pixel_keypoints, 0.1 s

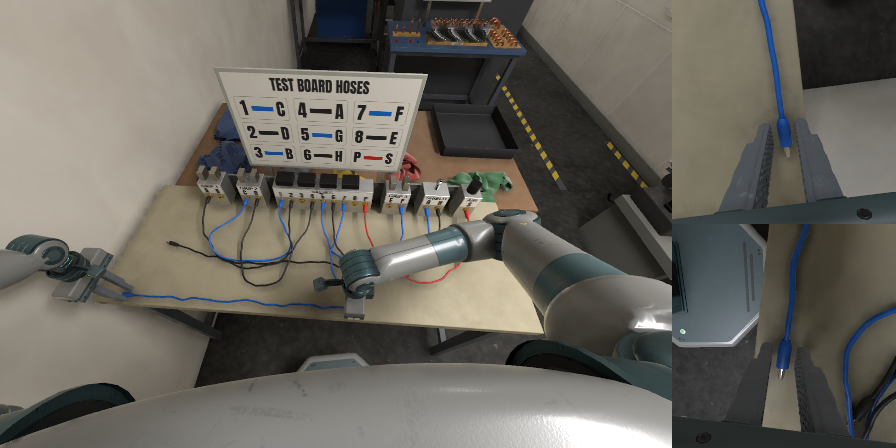R 47 239 725, 0 56 83, 7 -83 56, 23. L -635 206 746, 0 56 83, -5 83 -56, 23. Base. Head -5 56. Camera 762, 0 -56 -83

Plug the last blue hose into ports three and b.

R517602518515633516515612516 L260581517288613515296592515 B500500500
